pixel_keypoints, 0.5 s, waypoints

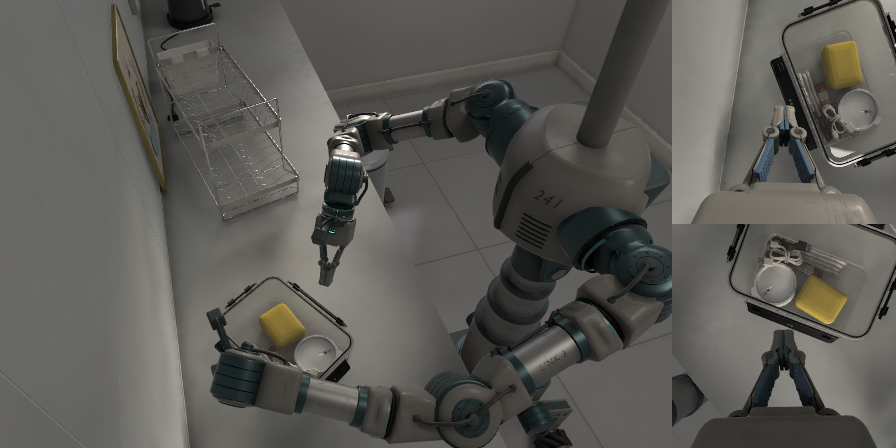R -20 110 1037, -16 93 33, -95 -24 22, 0. L -181 259 910, -22 21 95, 91 -31 27, 0. Base. Camera 1778, 0 -66 -75

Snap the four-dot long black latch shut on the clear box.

R500493505493575506485572507 L398713505401706504391712504 B500500500
